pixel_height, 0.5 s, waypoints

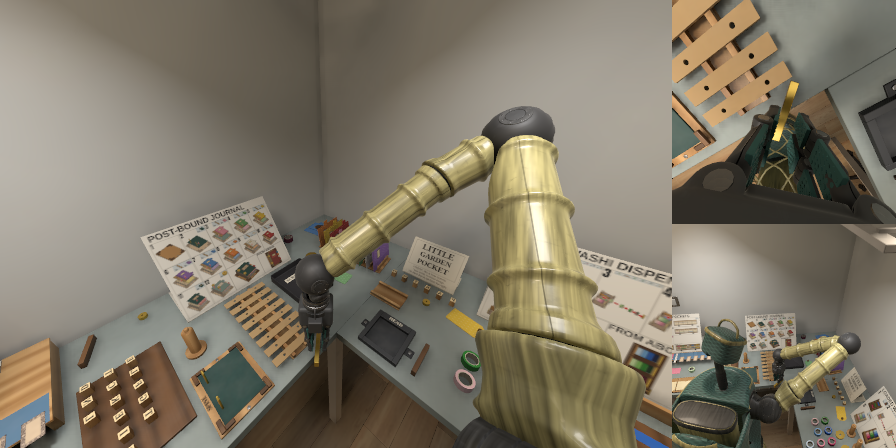R -50 569 370, -2 100 0, 100 2 1, 22. Base. Head -29 30. Camera 634, 0 50 87, 100 0 0

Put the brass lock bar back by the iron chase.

R317344033500501500500 B500500500
